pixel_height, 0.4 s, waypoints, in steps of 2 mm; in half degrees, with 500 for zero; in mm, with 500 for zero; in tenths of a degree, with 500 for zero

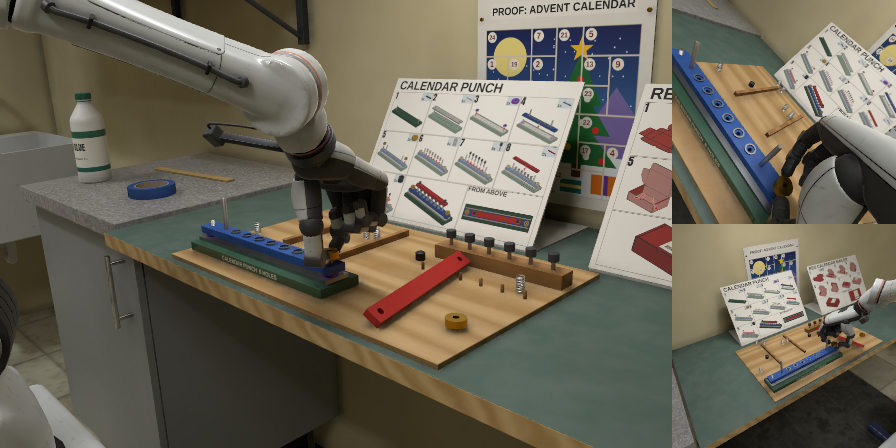R -21 314 898, 2 100 3, 42 -4 91, 16, tips 23 40 154, 27 90 157, 9 63 98, -14 59 88, -31 58 80. Base. Camera 1229, -1 28 96, 100 5 0

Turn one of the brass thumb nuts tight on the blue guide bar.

R332259457500500500488t486509500i513491499m500500500l500500500 B500500500
